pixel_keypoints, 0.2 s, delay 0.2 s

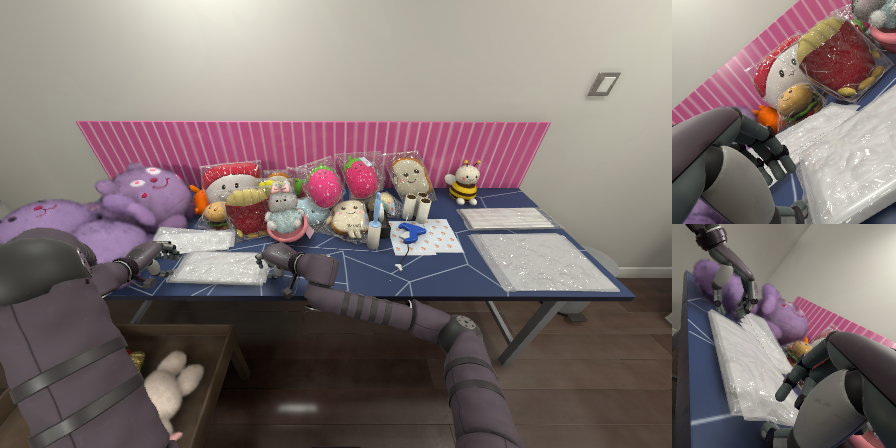R -224 149 838, -48 45 75, -69 -72 -1, 12, tips 15 21 140, 15 62 140, 7 35 80, -9 32 70, -22 32 62. L -528 131 840, 3 41 91, -6 91 -41, 30, tips 15 -19 139, 21 -64 141, 4 -65 140, -12 -65 136, -27 -68 121. Head 0 38. Camera 1400, 0 -79 -62

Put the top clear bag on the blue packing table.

R448550510431571500424555495t500500500i500500500m500500500r500500500l500500499 L312544505334574502340547507t500501500i500500500
